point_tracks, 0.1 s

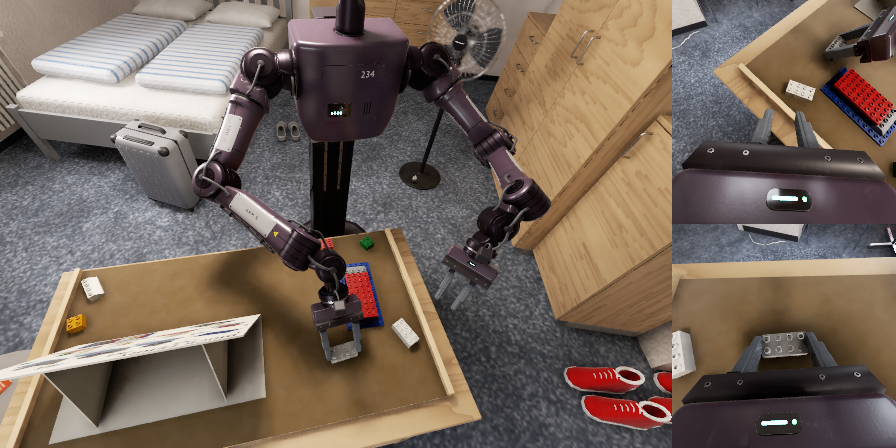R 17 296 725, 15 97 17, -96 19 -22, 62. L 264 179 729, -44 86 26, -78 -51 36, 32. Base. Camera 781, 5 -64 -77
0: (334.2, 301.3, 0.705)
1: (358.5, 343.7, 0.734)
2: (325.4, 353.5, 0.716)
10: (474.4, 256.2, 0.698)
11: (436.5, 292.0, 0.739)
12: (456.4, 304.9, 0.720)
base: (0.000, 0.000, 0.000)

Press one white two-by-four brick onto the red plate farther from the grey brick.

0: (334.3, 299.8, 0.700)
1: (356.9, 343.2, 0.728)
2: (327.4, 351.9, 0.712)
10: (474.5, 256.2, 0.698)
11: (436.5, 291.9, 0.739)
12: (456.4, 304.9, 0.720)
